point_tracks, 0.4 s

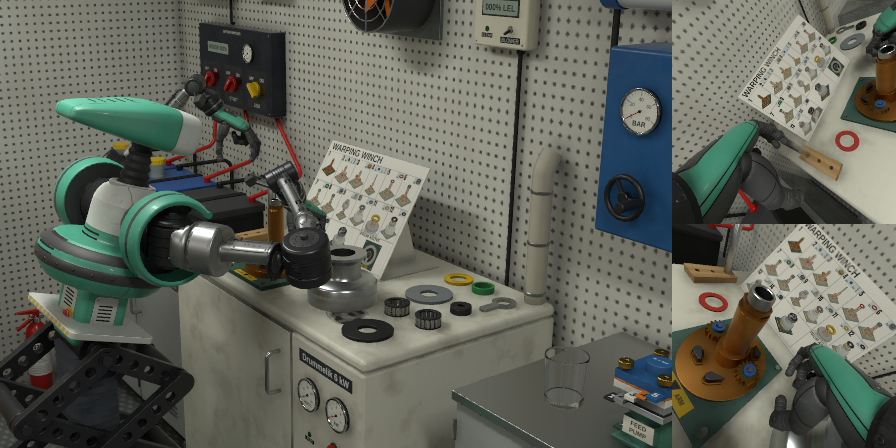R -82 51 2212, -2 95 30, 53 -25 81, 17, tips 17 24 106, 17 70 107, 6 43 74, -10 40 65, -22 39 59. L -270 -183 2507, 0 96 30, -100 2 -5, 71, tips 15 -3 124, 24 -88 126, 6 -90 125, -10 -40 66, -22 -39 59. Base. Camera 1595, 0 -96 -29
0: (301.3, 196.4, 2.176)
1: (296.6, 246.5, 2.197)
2: (305.4, 242.4, 2.227)
3: (0.017, 0.024, 0.106)
4: (0.017, 0.070, 0.107)
5: (0.006, 0.043, 0.074)
6: (-0.010, 0.040, 0.065)
7: (-0.022, 0.039, 0.059)
10: (234.4, 112.2, 2.471)
11: (219.2, 156.2, 2.504)
12: (252.7, 155.7, 2.509)
13: (0.015, -0.003, 0.124)
14: (0.024, -0.088, 0.126)
15: (0.006, -0.090, 0.125)
16: (-0.010, -0.040, 0.066)
17: (-0.022, -0.039, 0.059)
base: (0.000, 0.000, 0.000)

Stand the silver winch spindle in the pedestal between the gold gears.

0: (327.2, 177.9, 2.099)
1: (323.6, 230.4, 2.117)
2: (330.7, 226.2, 2.149)
6: (-0.010, 0.040, 0.066)
7: (-0.021, 0.039, 0.060)
10: (245.8, 117.3, 2.476)
11: (237.5, 160.8, 2.513)
12: (258.4, 160.4, 2.513)
13: (0.015, -0.021, 0.124)
14: (0.024, -0.072, 0.126)
15: (0.006, -0.074, 0.125)
17: (-0.021, -0.039, 0.059)
